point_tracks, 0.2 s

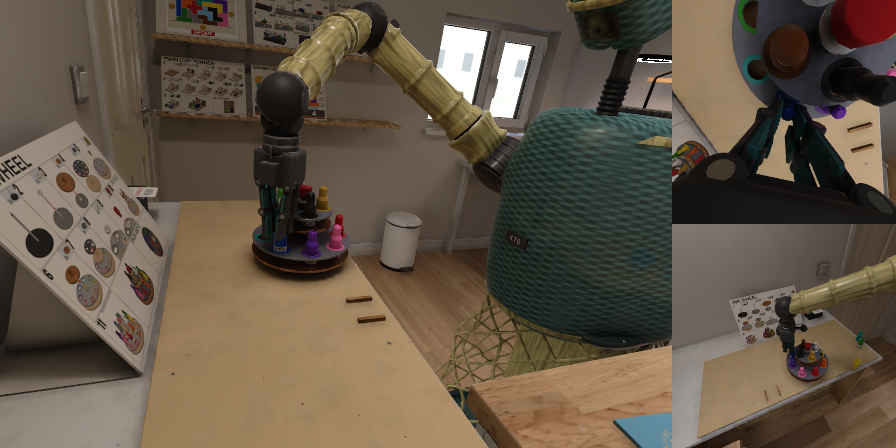R -110 4 717, -9 92 37, 94 21 -27, 16. Camera 1282, 9 -92 -38
0: (279.2, 162.8, 0.672)
1: (268.4, 223.1, 0.722)
2: (285.3, 227.0, 0.712)

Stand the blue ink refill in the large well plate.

0: (279.5, 167.4, 0.676)
1: (270.2, 227.5, 0.724)
2: (283.8, 230.7, 0.717)
